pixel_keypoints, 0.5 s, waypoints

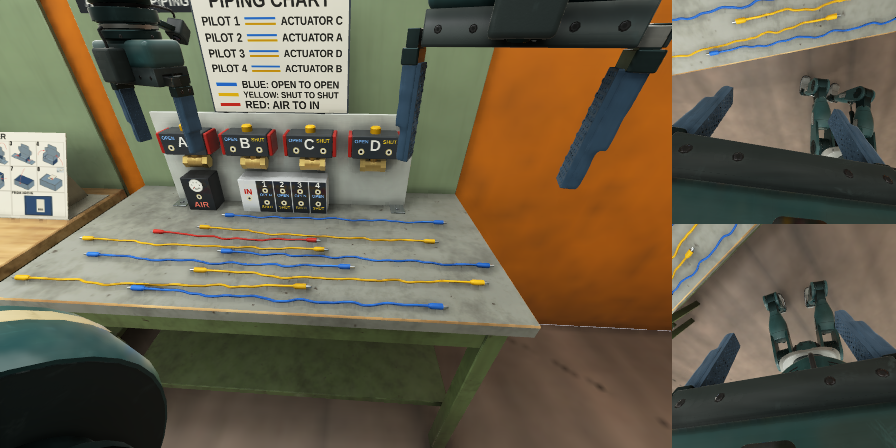R 116 -55 219, 0 83 55, 89 25 -38, 110. L -252 -128 408, 0 83 55, 89 25 -38, 110. Base. Head 27 34. Camera 505, 0 -83 -55

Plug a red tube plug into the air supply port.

R702113504563380502740418502 L299227502362379502305362502 B542552542
